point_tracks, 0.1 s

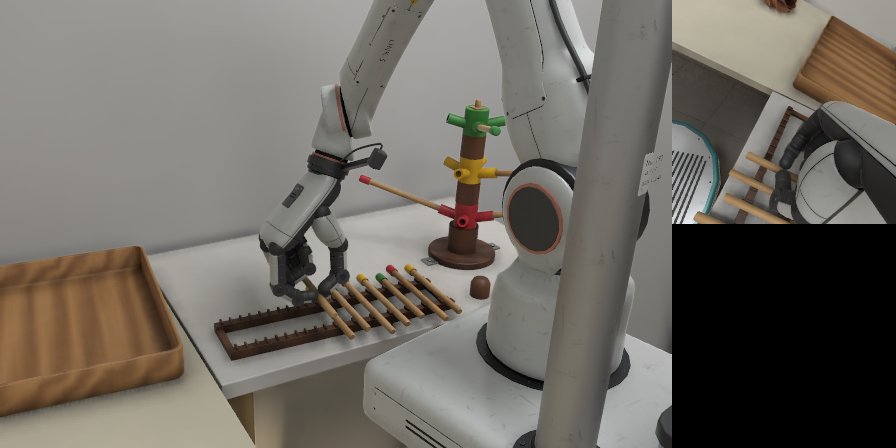R -27 116 1138, 27 91 32, -89 36 -27, 0, tips 24 53 155, 26 77 157, 9 63 93, -14 59 83, -31 58 75. Base. Camera 617, 2 -92 -40
0: (295.5, 227.8, 1.099)
1: (323.5, 295.7, 1.140)
2: (311.8, 300.7, 1.135)
3: (0.024, 0.053, 0.155)
4: (0.026, 0.077, 0.157)
5: (0.009, 0.063, 0.093)
6: (-0.014, 0.059, 0.083)
7: (-0.031, 0.058, 0.075)
base: (0.000, 0.000, 0.000)

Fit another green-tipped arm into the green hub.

0: (313.8, 197.5, 1.102)
1: (340.1, 267.0, 1.143)
2: (328.3, 271.5, 1.138)
3: (0.025, 0.063, 0.150)
4: (0.028, 0.068, 0.152)
5: (0.009, 0.064, 0.090)
6: (-0.014, 0.060, 0.080)
7: (-0.031, 0.059, 0.073)
